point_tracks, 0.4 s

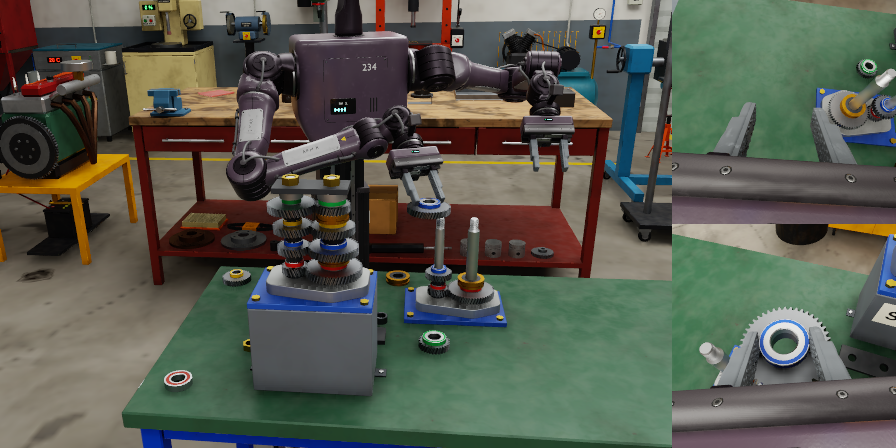R 194 -55 1377, 24 83 -51, -96 11 -27, 46. L 481 -132 1466, -5 90 -44, -100 -2 9, 52. Base. Camera 719, -2 -93 -36
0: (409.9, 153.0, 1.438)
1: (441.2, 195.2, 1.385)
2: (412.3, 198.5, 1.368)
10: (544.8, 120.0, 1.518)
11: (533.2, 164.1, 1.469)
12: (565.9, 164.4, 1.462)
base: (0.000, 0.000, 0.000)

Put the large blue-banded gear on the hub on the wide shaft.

0: (451.3, 152.0, 1.448)
1: (482.2, 193.8, 1.394)
2: (458.3, 196.7, 1.379)
10: (544.6, 119.9, 1.520)
11: (533.0, 163.9, 1.470)
12: (565.7, 164.1, 1.464)
